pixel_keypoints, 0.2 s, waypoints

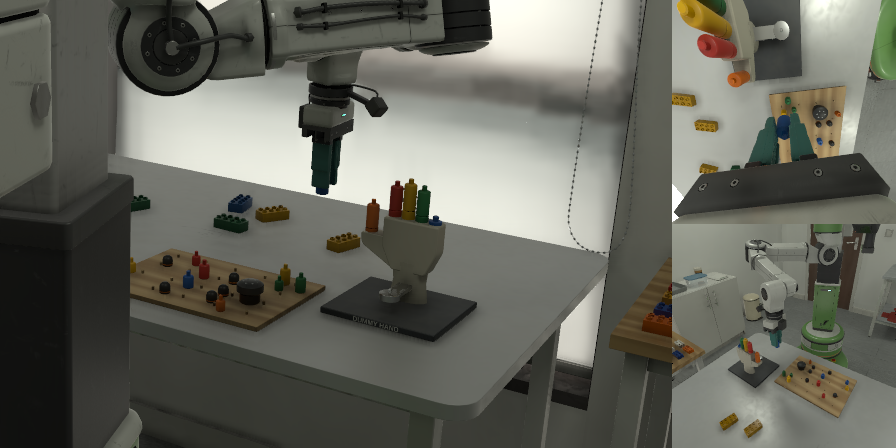R -18 -73 1739, -7 95 30, -40 25 -88, 19. Base. Camera 651, 6 -95 -29

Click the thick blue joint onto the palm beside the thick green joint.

R524299492521409488516412497 B500500500
